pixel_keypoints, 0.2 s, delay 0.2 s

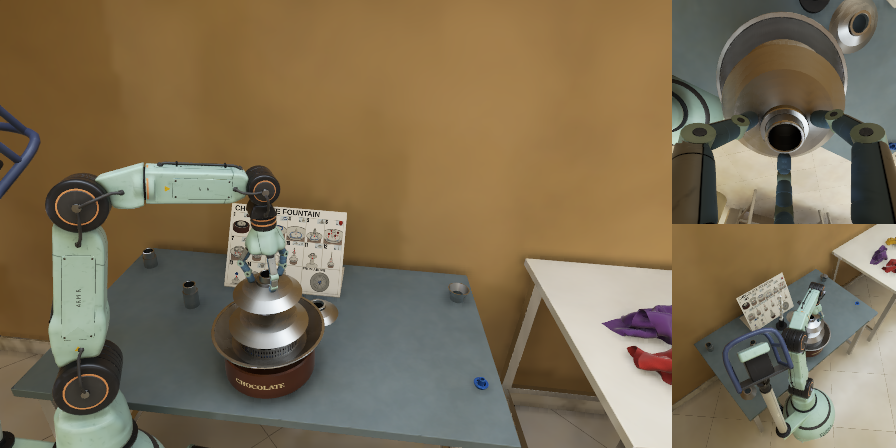R -170 137 1031, -2 89 46, 100 5 -7, 64, tips 0 -41 146, 37 21 146, -31 18 146. Base. Camera 913, 4 -88 -47

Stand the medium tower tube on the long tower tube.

R428518500414579500449582500t500501500i498499501m496502500 B500500500
